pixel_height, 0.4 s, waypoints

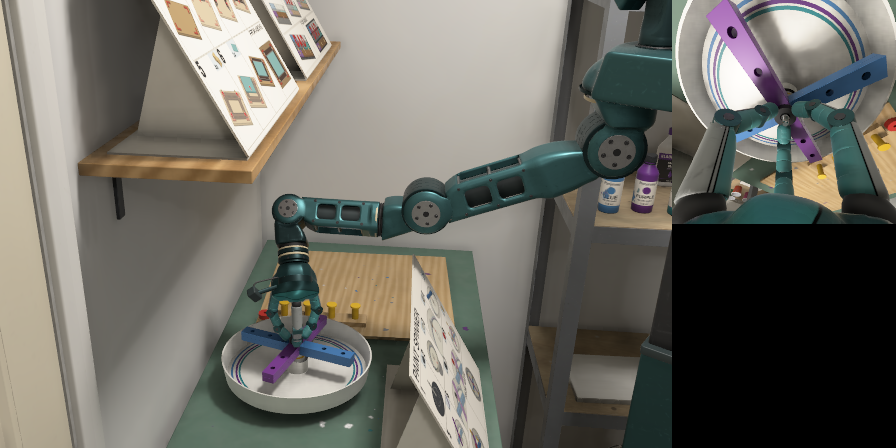R -70 757 1238, 1 100 -1, -13 2 99, 22, tips 0 -17 152, 17 10 152, -18 10 152. Base. Camera 869, 0 39 92, 100 -1 0

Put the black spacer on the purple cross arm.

R295334113500500500499t500499500i501500500m499500500 B500500500
